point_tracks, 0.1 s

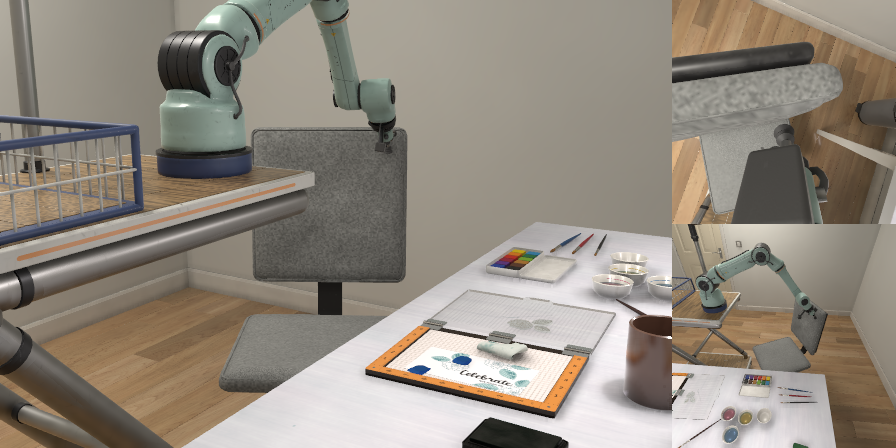R 142 -194 2024, 19 64 74, 97 -21 -7, 40. Camera 1193, 0 -97 -23
0: (381.4, 117.6, 1.935)
1: (377.0, 153.2, 2.026)
2: (398.8, 148.3, 2.022)

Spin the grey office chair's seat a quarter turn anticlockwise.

0: (370.7, 117.2, 1.957)
1: (364.4, 152.1, 2.049)
2: (385.9, 147.4, 2.049)
